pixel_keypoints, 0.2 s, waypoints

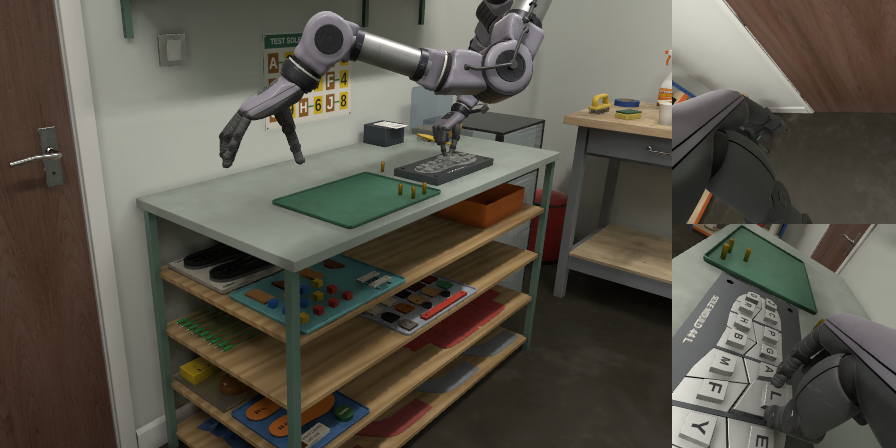R 373 -244 2064, -5 98 20, -84 7 -55, 9, tips 15 29 125, 22 61 126, 5 45 63, -12 43 55, -28 40 51. L -120 -112 1026, -1 94 35, 100 -1 5, 96, tips 15 12 123, 26 -105 124, 5 -106 125, -16 -106 122, -40 -102 103. Base. Camera 1389, 1 -94 -35

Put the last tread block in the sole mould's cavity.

R612339497611392499607392501t502509498i499491497m500500500r500500500l500500500 L426291500t500500500 B500500500
